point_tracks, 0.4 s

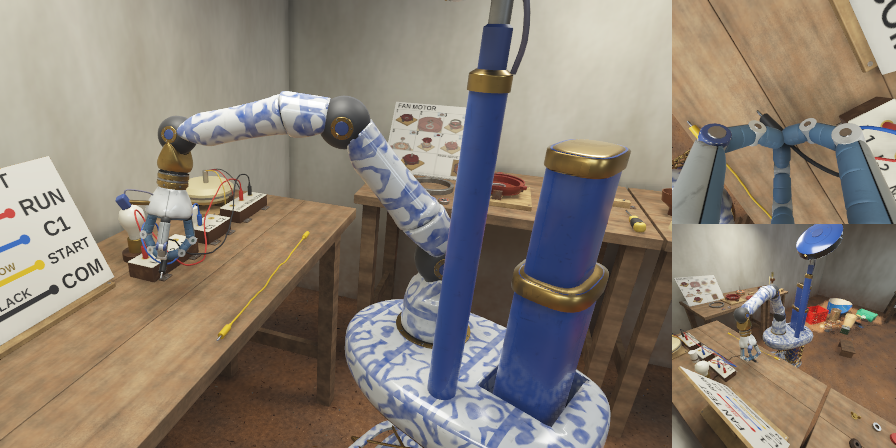R -350 71 942, -17 97 18, -18 -21 96, 2, tips 0 -9 130, 8 2 133, -9 3 133. Base. Camera 542, 3 -92 -39
0: (169.7, 200.3, 0.921)
1: (162.3, 259.3, 0.932)
2: (164.2, 256.4, 0.953)
3: (0.000, -0.009, 0.130)
4: (0.008, 0.002, 0.133)
5: (-0.009, 0.003, 0.133)
base: (0.000, 0.000, 0.000)

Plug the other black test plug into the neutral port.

0: (178.1, 179.6, 0.945)
1: (171.3, 231.6, 0.991)
2: (170.6, 226.6, 1.007)
3: (0.000, -0.002, 0.126)
4: (-0.008, -0.004, 0.122)
5: (0.005, -0.003, 0.122)
